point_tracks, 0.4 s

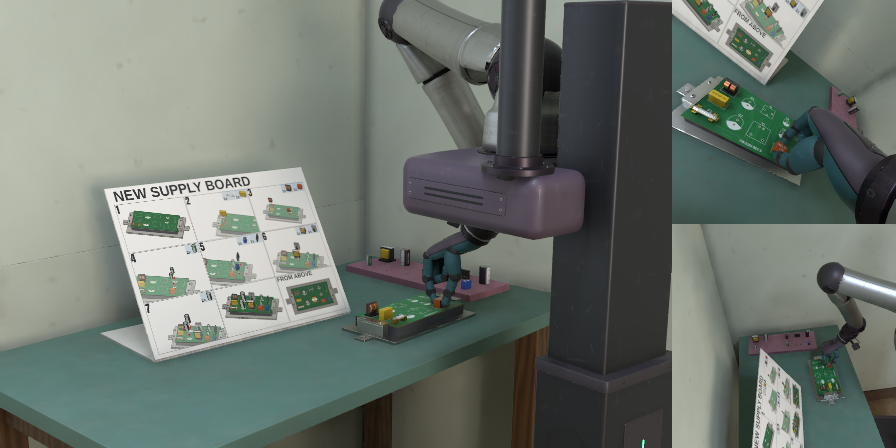R 192 137 1710, -6 99 15, -71 -15 69, 2, tips 16 35 125, 16 60 125, 7 45 63, -10 43 56, -22 42 51. Base. Camera 513, 0 -98 -20
0: (444.1, 233.1, 1.691)
1: (444.0, 298.3, 1.702)
2: (434.5, 295.9, 1.718)
3: (0.016, 0.035, 0.125)
4: (0.016, 0.060, 0.125)
5: (0.007, 0.045, 0.063)
6: (-0.010, 0.043, 0.056)
7: (-0.022, 0.042, 0.051)
base: (0.000, 0.000, 0.000)

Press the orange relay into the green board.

0: (444.0, 219.1, 1.693)
1: (445.4, 284.8, 1.702)
2: (433.0, 281.8, 1.722)
3: (0.015, 0.030, 0.125)
4: (0.015, 0.065, 0.125)
6: (-0.011, 0.043, 0.056)
7: (-0.021, 0.042, 0.051)
